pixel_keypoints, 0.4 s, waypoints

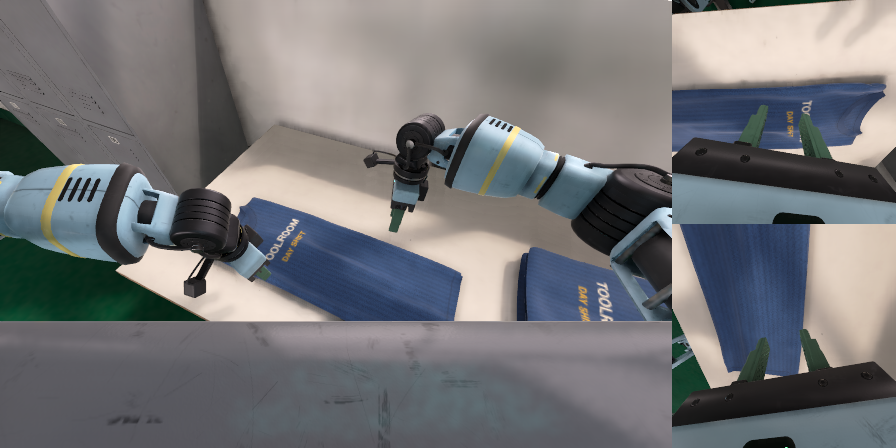R 141 -10 622, -7 73 68, 22 -66 72, 44. L -168 90 549, 9 45 89, -76 -55 35, 44. Base. Head 0 52. Camera 1431, 0 -62 -79

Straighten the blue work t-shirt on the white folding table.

R558417526552494522542470518 L411533495423550496446573502 B500500500
